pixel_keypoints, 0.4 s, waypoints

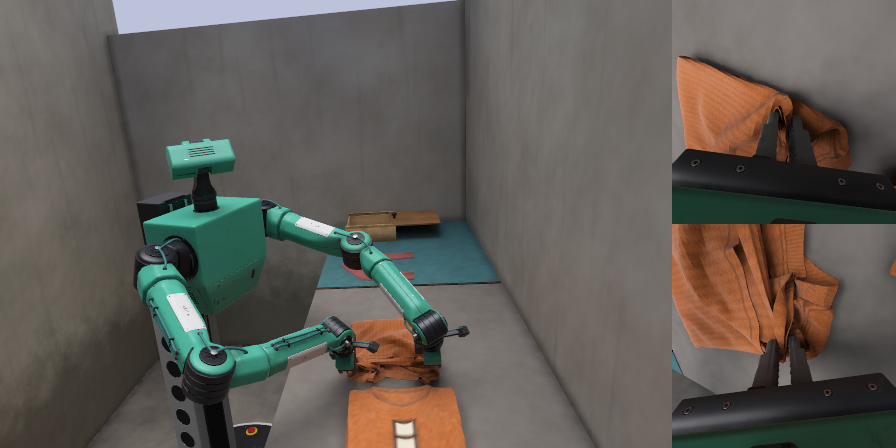R 54 416 1437, 27 61 75, -4 78 -62, 12. L 281 398 1423, 17 61 77, -3 79 -62, 13. Base. Camera 840, -8 -96 -28

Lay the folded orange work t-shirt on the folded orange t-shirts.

R507682498517697500517717496 L593673499594709497593689501 B500499500
